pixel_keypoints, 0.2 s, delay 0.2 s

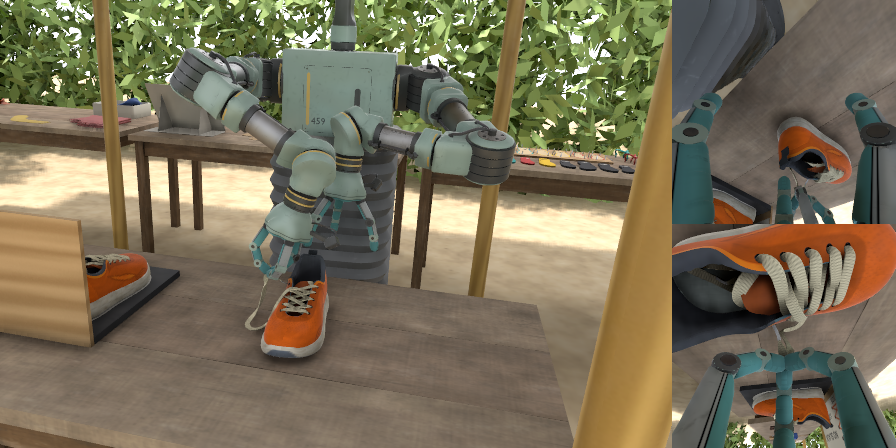R -131 99 1072, -38 88 27, -64 -4 -77, 0, tips 0 -6 134, 7 4 135, -6 4 134. L 6 28 1197, -11 96 27, 91 21 -35, 142, tips 0 82 146, 71 -41 146, -71 -41 146. Base. Camera 535, 5 -95 -32

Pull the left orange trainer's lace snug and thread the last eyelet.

R458495501t500509493i487493490m512493490 Li500500500m501500500 B500500500
